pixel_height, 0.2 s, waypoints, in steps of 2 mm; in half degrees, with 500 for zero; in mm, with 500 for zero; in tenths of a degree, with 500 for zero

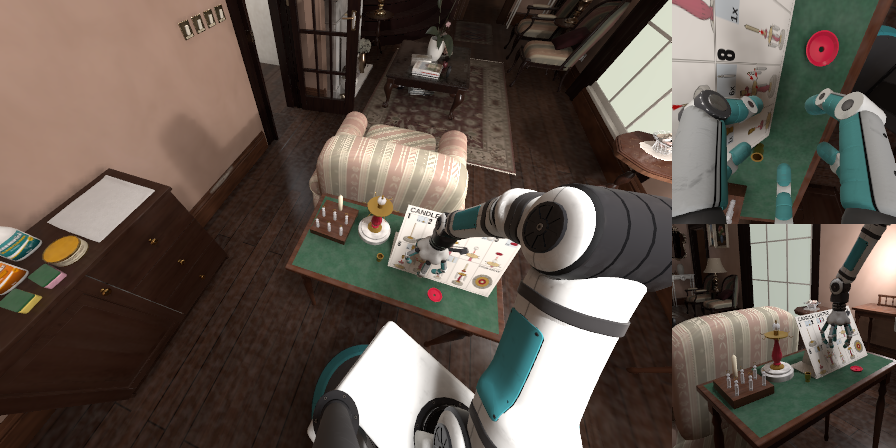R 330 787 352, -1 100 0, -88 -1 -48, 80, tips 0 -48 147, 46 -15 147, 28 39 146, -28 39 147, -45 -15 146. Base. Camera 1705, 0 83 56, 100 0 0

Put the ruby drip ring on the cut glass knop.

R427272440500497499501t500500500i500500500m500500500r500500500l500500500 B500500500
